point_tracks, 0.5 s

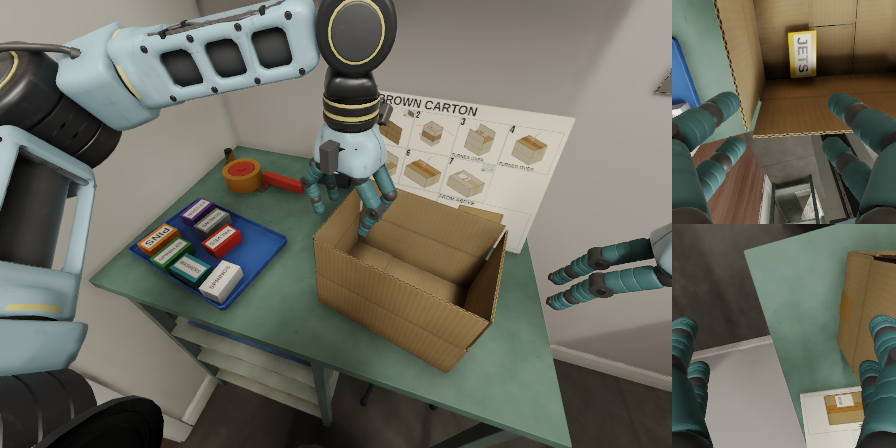R 312 97 289, 0 70 71, -85 -37 37, 112, tips 18 -66 131, 19 66 131, -19 66 131, -19 -66 131. L 17 -21 398, 1 69 72, 81 42 -41, 59, tips 19 37 131, 19 -38 131, -19 -38 131, -19 38 131. Base. Head 18 46. Camera 513, 0 -70 -71
0: (757.2, 240.3, 0.203)
1: (717.6, 348.9, 0.265)
2: (559.8, 286.7, 0.313)
3: (0.018, -0.066, 0.131)
4: (0.019, 0.066, 0.131)
5: (-0.019, 0.066, 0.131)
6: (-0.019, -0.066, 0.131)
10: (349.3, 131.1, 0.311)
11: (370.2, 219.9, 0.382)
12: (325.1, 198.3, 0.414)
13: (0.019, 0.037, 0.131)
14: (0.019, -0.038, 0.131)
15: (-0.019, -0.038, 0.131)
16: (-0.019, 0.038, 0.131)
base: (0.000, 0.000, 0.000)
head: (0.317, 0.795)

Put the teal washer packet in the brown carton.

0: (753.4, 238.8, 0.203)
1: (715.4, 347.7, 0.265)
2: (557.7, 285.9, 0.313)
10: (215.7, 137.7, 0.346)
11: (243.8, 225.0, 0.406)
12: (235.8, 193.3, 0.457)
15: (-0.019, -0.037, 0.131)
